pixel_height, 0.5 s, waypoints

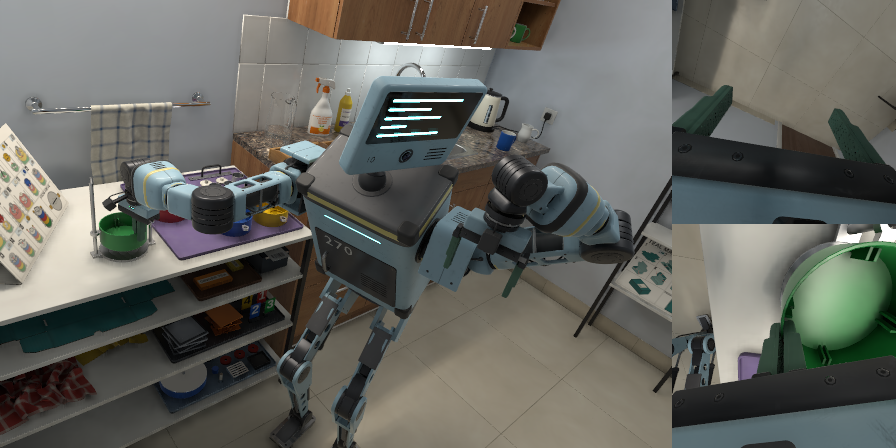R -416 843 1178, 0 100 1, -89 0 46, 3. L 378 496 743, 0 100 0, 84 0 -54, 110. Base. Camera 921, 10 50 86, 98 -20 0

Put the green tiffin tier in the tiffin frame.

R138240061500500501498 L476274425 B500500500
